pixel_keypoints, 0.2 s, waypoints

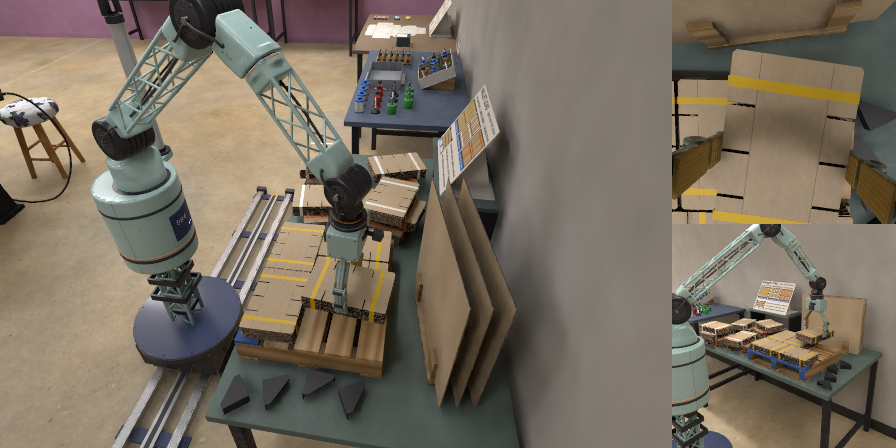R 37 176 1131, 3 77 64, -29 62 -73, 150. Base. Camera 1055, -3 -78 -63

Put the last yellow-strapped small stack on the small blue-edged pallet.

R508565472514579472502646473 B500500500
